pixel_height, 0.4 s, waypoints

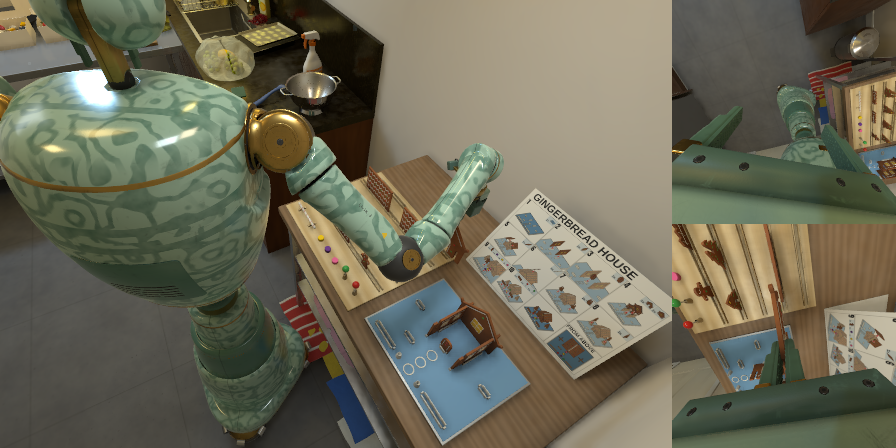R 337 704 591, 0 100 1, 88 -1 47, 6. L -531 422 844, 0 100 0, 100 0 -3, 110. Base. Camera 942, 3 77 64, 100 -3 0

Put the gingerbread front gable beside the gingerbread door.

R463272239499501501501 L111061520 B500500500
